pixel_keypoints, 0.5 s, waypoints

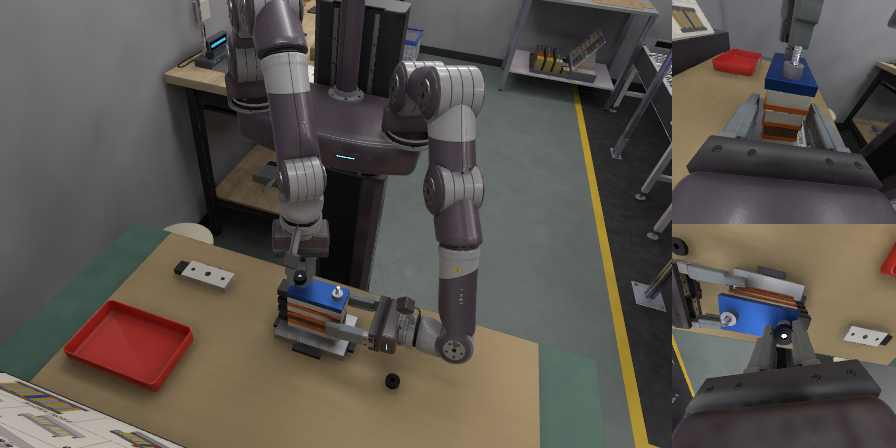R -67 97 811, -7 74 67, -100 0 -10, 25. L 5 174 845, -95 -17 28, 32 -61 72, 66. Base. Camera 784, 6 -74 -66

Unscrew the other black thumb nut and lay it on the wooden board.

R464505500478578495448572505 L562653500
